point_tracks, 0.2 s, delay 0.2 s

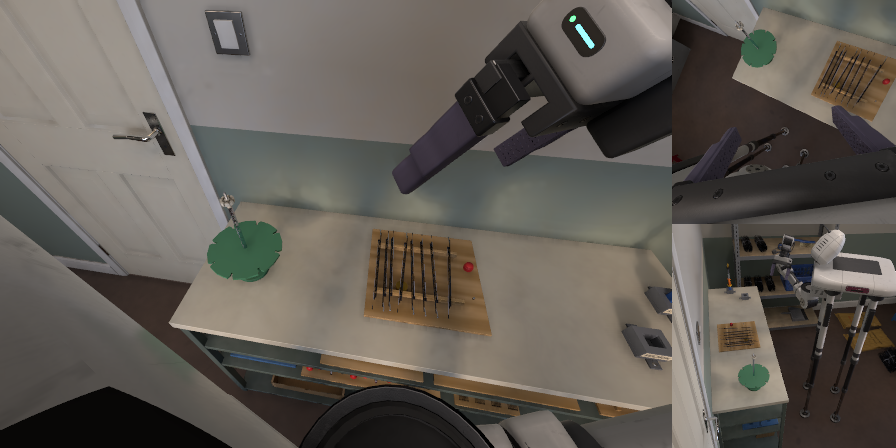R 105 -50 220, -33 33 88, 87 -26 42, 110. Base. Head 30 47. Camera 701, 0 -68 -73
0: (685.2, 5.8, 0.114)
1: (404.2, 174.6, 0.193)
2: (514.9, 148.2, 0.248)
base: (0.000, 0.000, 0.000)
head: (0.525, 0.821)

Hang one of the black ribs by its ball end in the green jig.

0: (695.4, 6.0, 0.115)
1: (424.4, 159.2, 0.200)
2: (504.1, 157.1, 0.238)
